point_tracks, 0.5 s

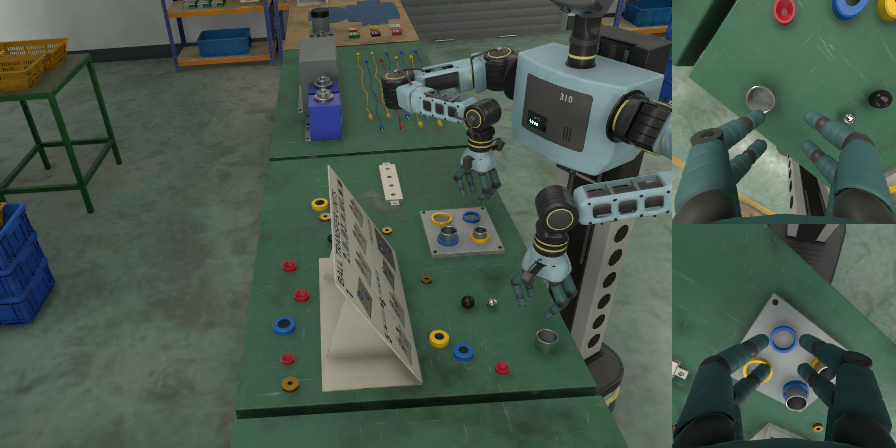R 362 -78 1521, 6 83 56, 63 40 -67, 30, tips 19 -23 131, 19 23 131, -19 23 131, -19 -24 131. L 407 156 1168, 6 83 56, -72 -35 60, 39, tips 19 28 131, 19 -27 131, -19 -27 131, -19 28 131. Base. Camera 889, -6 -83 -56
0: (478.3, 151.4, 1.454)
1: (467.2, 189.3, 1.537)
2: (482.5, 196.5, 1.504)
3: (0.019, -0.023, 0.131)
4: (0.019, 0.023, 0.131)
5: (-0.019, 0.023, 0.131)
6: (-0.019, -0.024, 0.131)
10: (547.6, 253.3, 1.101)
11: (525.7, 295.3, 1.186)
12: (553.2, 307.9, 1.150)
13: (0.019, 0.028, 0.131)
14: (0.019, -0.027, 0.131)
15: (-0.019, -0.027, 0.131)
16: (-0.019, 0.028, 0.131)
base: (0.000, 0.000, 0.000)

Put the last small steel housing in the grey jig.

0: (447.4, 152.1, 1.466)
1: (438.1, 189.7, 1.550)
2: (452.6, 196.8, 1.516)
4: (0.019, 0.024, 0.131)
6: (-0.019, -0.023, 0.131)
10: (557.3, 273.6, 1.080)
11: (534.3, 314.9, 1.164)
12: (562.6, 328.4, 1.129)
14: (0.019, -0.027, 0.130)
15: (-0.019, -0.028, 0.131)
16: (-0.019, 0.027, 0.131)
